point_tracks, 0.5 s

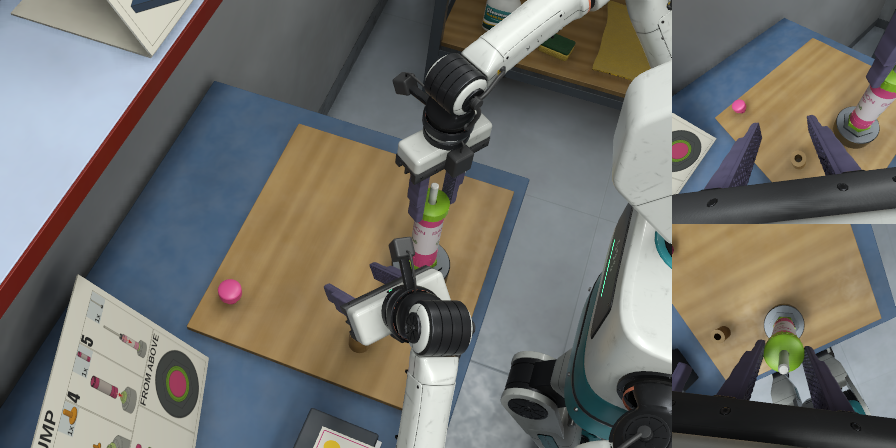R 147 -32 1227, -1 55 83, 84 -45 31, 52. L 27 84 1157, -35 -13 93, 88 -39 27, 64. Base. Camera 1239, 1 -55 -84
0: (441.1, 152.5, 1.127)
1: (412.3, 212.4, 1.216)
2: (450.5, 191.4, 1.238)
10: (388.4, 300.0, 1.045)
11: (379.3, 269.6, 1.168)
12: (328.3, 293.8, 1.145)
base: (0.000, 0.000, 0.000)

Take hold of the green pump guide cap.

0: (440.7, 152.4, 1.127)
1: (411.1, 193.7, 1.235)
2: (451.5, 210.0, 1.219)
10: (388.1, 300.0, 1.045)
11: (379.1, 269.6, 1.168)
12: (328.1, 293.8, 1.145)
